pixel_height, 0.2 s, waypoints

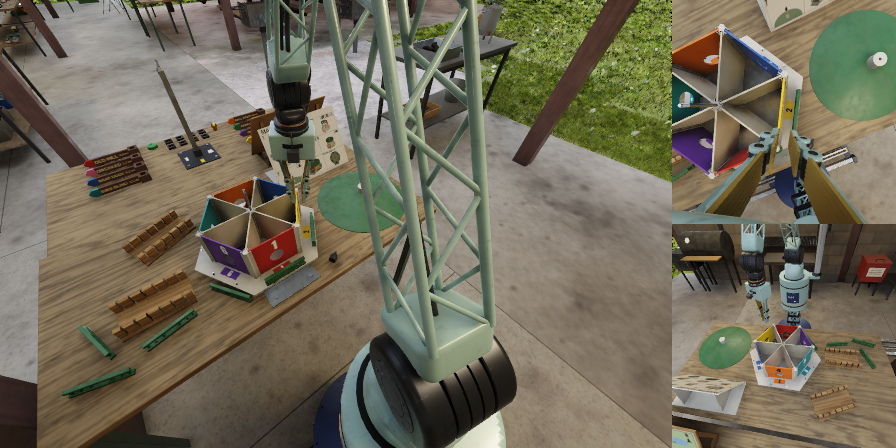R -125 576 646, -4 100 1, 99 4 9, 20. Base. Camera 848, 0 74 67, 100 0 0

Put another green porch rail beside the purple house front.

R287197294499507500500 B500500500
